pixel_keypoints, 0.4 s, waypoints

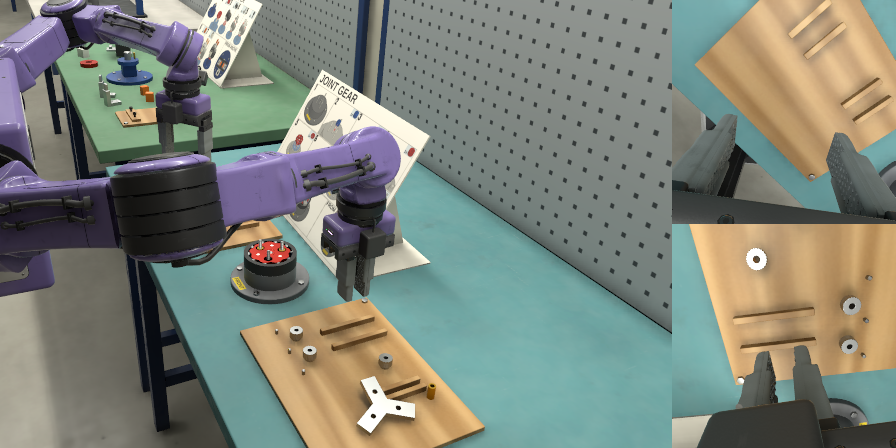R 26 95 943, -6 87 48, -86 20 -48, 19. L -295 -138 1248, -6 87 48, 92 23 -32, 76. Base. Camera 1490, 6 -87 -48

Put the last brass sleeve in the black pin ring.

R604573399605677406578690404 L347307500 B500500500
